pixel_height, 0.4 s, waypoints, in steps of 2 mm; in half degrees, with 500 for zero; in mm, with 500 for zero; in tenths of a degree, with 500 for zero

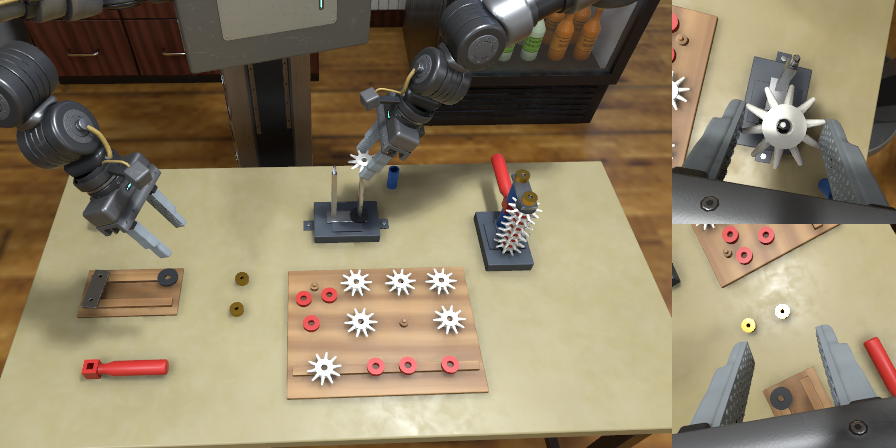R -240 673 486, 49 87 -11, -22 0 -98, 47. L 64 717 689, -50 87 -2, -4 0 100, 56. Base. Camera 1672, 1 80 60, 100 -2 0

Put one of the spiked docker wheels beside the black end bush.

R168234499 L362188437500500500490 B500500500
